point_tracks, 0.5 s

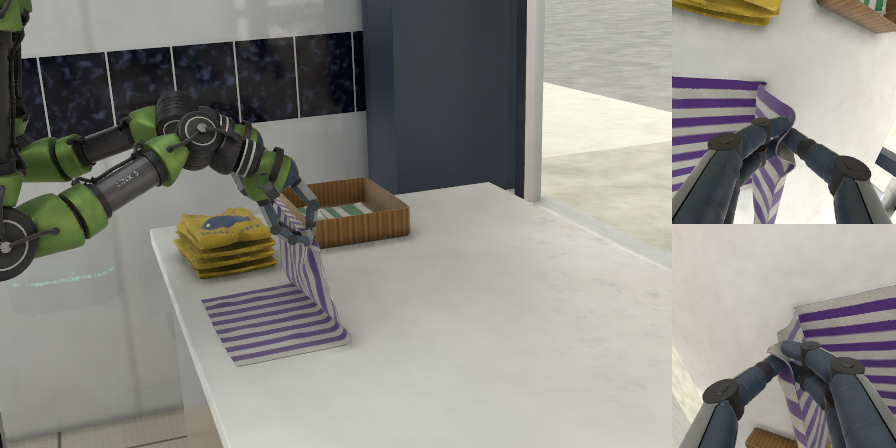R -51 16 1412, 48 81 35, -86 50 1, 0, tips 0 -5 146, 12 5 147, -12 4 148. L -130 -57 1659, 46 79 41, 81 -56 18, 0, tips 0 6 145, 12 -3 146, -12 -5 147. Base. Camera 644, -5 -95 -30
0: (267.2, 172.4, 1.371)
1: (309.1, 229.5, 1.412)
2: (298.7, 235.6, 1.412)
3: (0.000, -0.005, 0.146)
4: (0.012, 0.005, 0.147)
5: (-0.012, 0.004, 0.148)
10: (236.8, 142.5, 1.610)
11: (272.2, 190.8, 1.661)
12: (263.7, 196.5, 1.657)
13: (0.000, 0.006, 0.145)
14: (0.012, -0.003, 0.146)
15: (-0.012, -0.005, 0.147)
base: (0.000, 0.000, 0.000)

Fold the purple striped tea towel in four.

0: (300.2, 168.8, 1.384)
1: (335.7, 228.4, 1.426)
2: (324.9, 233.7, 1.426)
3: (0.000, 0.022, 0.130)
4: (0.012, -0.014, 0.136)
5: (-0.012, -0.018, 0.136)
10: (264.4, 138.8, 1.627)
11: (294.8, 189.6, 1.676)
12: (286.1, 194.6, 1.672)
13: (0.000, -0.016, 0.132)
14: (0.012, 0.016, 0.137)
15: (-0.012, 0.014, 0.137)
